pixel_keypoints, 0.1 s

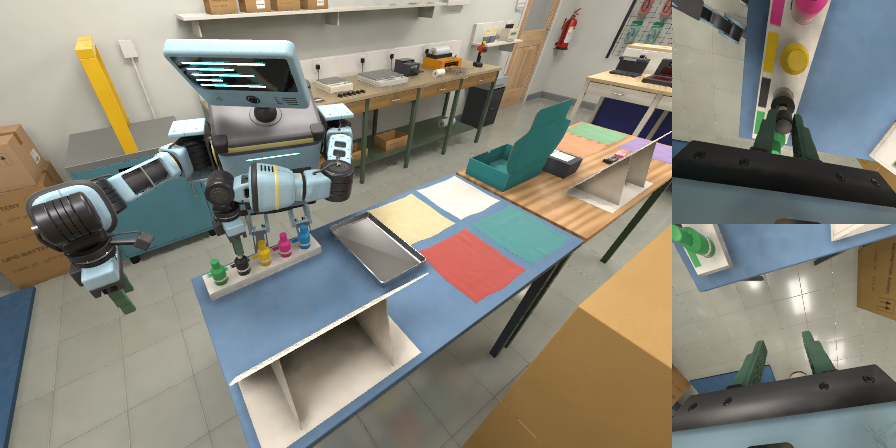R -432 151 619, 1 77 63, 53 53 -66, 50. L -290 71 885, 1 78 63, 54 52 -66, 22. Base. Camera 740, -1 -78 -63

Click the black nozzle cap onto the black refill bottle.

L393488503403539511401532495 B500500500
